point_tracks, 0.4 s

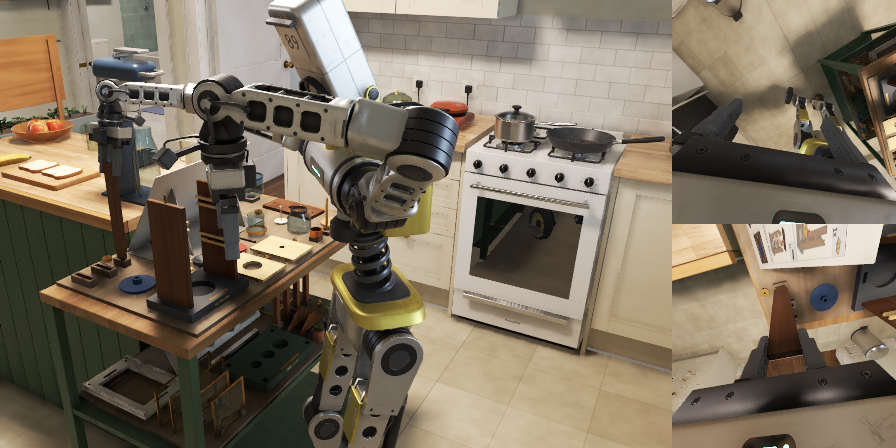R -606 -144 1649, -10 97 24, 87 20 -45, 39. L -165 17 940, -1 92 39, -26 -37 89, 110. Base. Camera 804, 1 -92 -38
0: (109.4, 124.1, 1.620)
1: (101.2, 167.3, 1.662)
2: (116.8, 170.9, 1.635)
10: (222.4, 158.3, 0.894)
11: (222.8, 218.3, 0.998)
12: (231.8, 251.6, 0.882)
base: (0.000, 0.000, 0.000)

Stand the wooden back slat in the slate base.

0: (119.6, 115.1, 1.574)
1: (117.8, 161.6, 1.602)
2: (125.3, 162.0, 1.600)
10: (222.6, 158.3, 0.894)
11: (223.0, 218.3, 0.998)
12: (232.0, 251.6, 0.882)
